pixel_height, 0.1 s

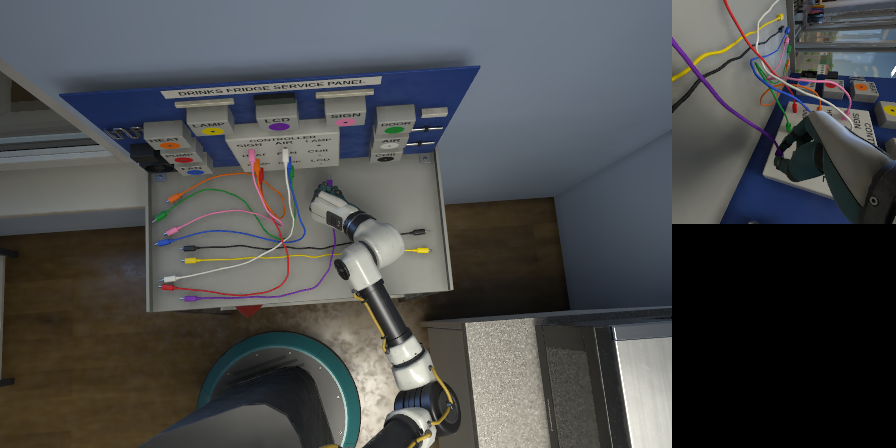R -16 1170 284, 1 65 76, -100 -1 2, 0, tips 15 36 124, 16 58 126, 6 45 63, -10 42 56, -22 42 51. Base. Camera 1270, 0 98 18, 100 0 0

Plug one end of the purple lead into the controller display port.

R321186092501486502499t504525490i505475489m500500500r500500501l500500500 B500500500
